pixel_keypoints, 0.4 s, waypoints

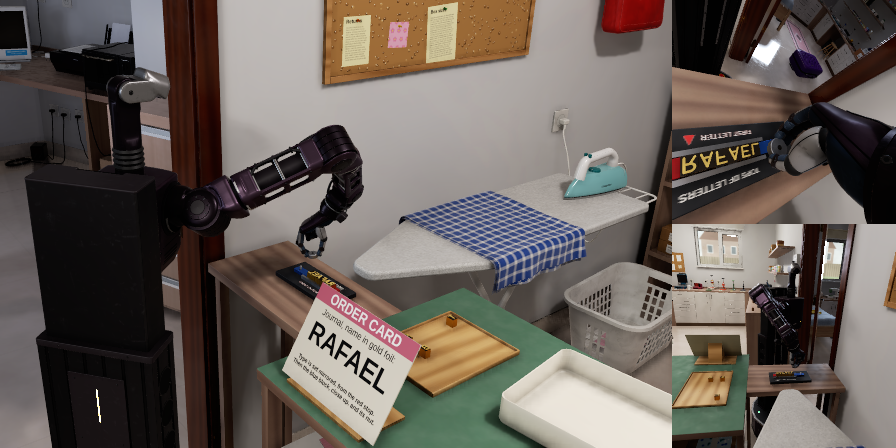R -59 73 1983, 4 91 41, -99 -2 14, 19, tips 13 24 104, 21 56 105, 5 56 105, -9 36 47, -18 35 43. Base. Camera 1805, 3 -92 -40

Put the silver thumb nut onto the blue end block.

R465486517469547518460547514t502515495i498492498m500493498r500500500l500500500 B500500500
